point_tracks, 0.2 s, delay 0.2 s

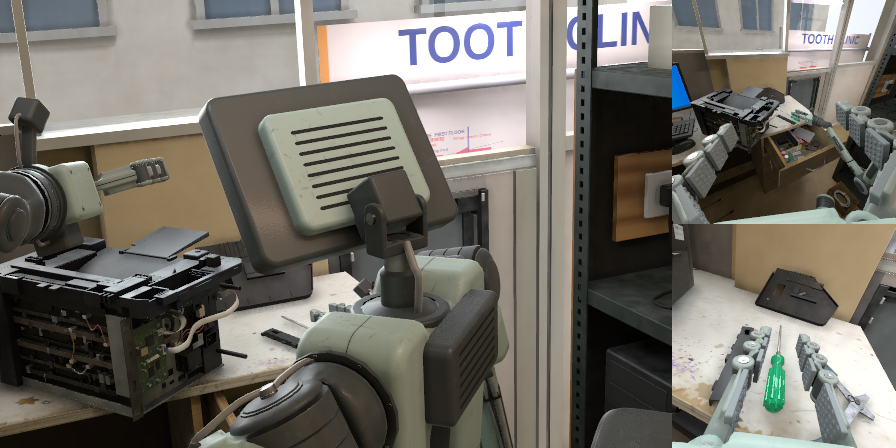R -16 174 1651, -61 -8 79, 79 -21 58, 35. L -243 -39 901, 15 -14 98, 94 -27 -19, 116. Camera 1399, -6 -96 -26
0: (365.9, 323.2, 1.556)
1: (315.4, 316.2, 1.635)
2: (337.7, 308.7, 1.667)
10: (52.0, 198.5, 0.784)
11: (164.4, 167.8, 0.888)
12: (50.0, 204.0, 0.914)

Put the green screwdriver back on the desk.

0: (380.1, 298.6, 1.506)
1: (319.8, 295.0, 1.575)
2: (357.1, 283.1, 1.627)
